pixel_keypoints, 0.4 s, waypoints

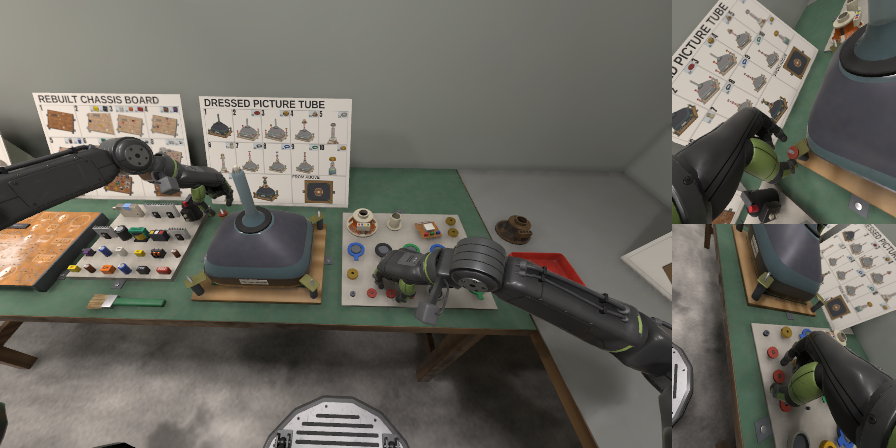R 119 147 551, 0 67 74, -74 -49 45, 18, tips 15 24 125, 16 70 126, 6 43 74, -10 40 66, -22 39 60. L -300 -44 648, 1 67 74, -67 56 -49, 19, tips 15 -24 124, 15 -71 126, 6 -44 68, -10 -40 60, -21 -40 54. Base. Head 2 47. Camera 524, 0 -68 -73

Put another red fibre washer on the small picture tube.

R563552500559604503547591498t500500500i500500500m500500500r500500500l500500500 L364410489377474493388464488t500500500i499500500m500501504r500500503l500501504 B500500500
